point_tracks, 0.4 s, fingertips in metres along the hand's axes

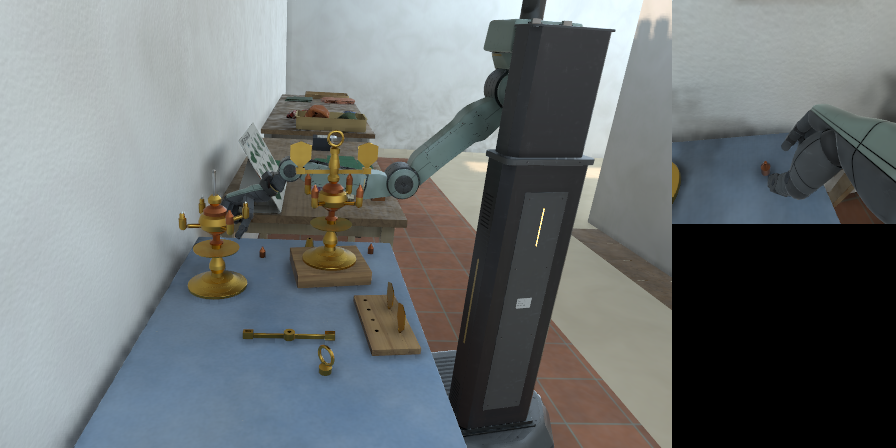R -321 20 1462, -29 95 -12, -90 -22 37, 27, tips 19 24 149, 20 89 150, 8 52 89, -14 49 79. Base. Camera 602, 5 -94 -35
0: (241.3, 192.1, 1.476)
1: (235.5, 231.3, 1.453)
2: (222.7, 227.7, 1.471)
3 thumb: (0.019, 0.024, 0.149)
4 index: (0.020, 0.089, 0.150)
5 middle: (0.008, 0.052, 0.089)
6 ring: (-0.014, 0.049, 0.079)
base: (0.000, 0.000, 0.000)

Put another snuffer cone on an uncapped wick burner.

0: (236.5, 203.7, 1.464)
1: (228.8, 242.9, 1.444)
2: (219.7, 240.2, 1.456)
3 thumb: (0.020, 0.033, 0.149)
4 index: (0.021, 0.077, 0.150)
5 middle: (0.008, 0.052, 0.090)
base: (0.000, 0.000, -0.001)
